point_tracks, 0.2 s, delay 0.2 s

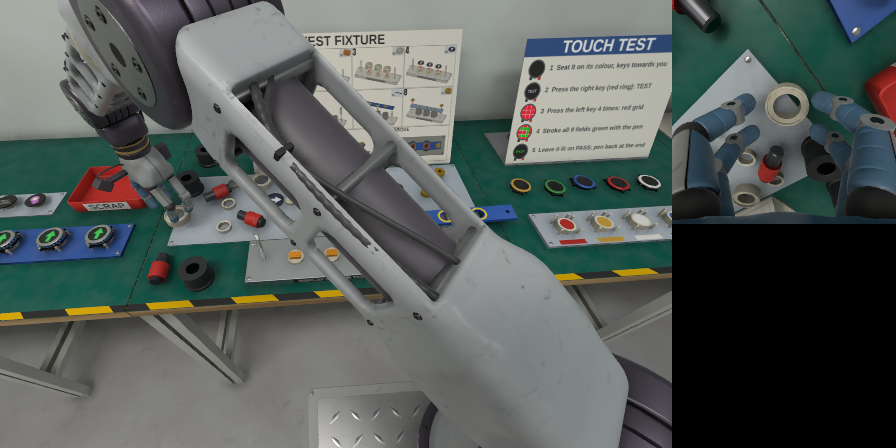R -369 -42 672, 0 63 78, -83 -43 35, 53, tips 18 -34 147, 18 35 147, -18 34 147, -18 -34 147. Base. Head -4 51. Camera 546, 0 -63 -78
0: (142.3, 161.8, 0.578)
1: (179.7, 211.0, 0.659)
2: (158.7, 197.6, 0.684)
3: (0.018, -0.034, 0.147)
4: (0.018, 0.035, 0.147)
5: (-0.018, 0.034, 0.147)
6: (-0.018, -0.034, 0.147)
base: (0.000, 0.000, 0.000)
head: (-0.066, 0.887)

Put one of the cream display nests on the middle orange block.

0: (149.7, 172.5, 0.605)
1: (184.7, 218.5, 0.686)
2: (164.3, 205.4, 0.711)
6: (-0.018, -0.035, 0.147)
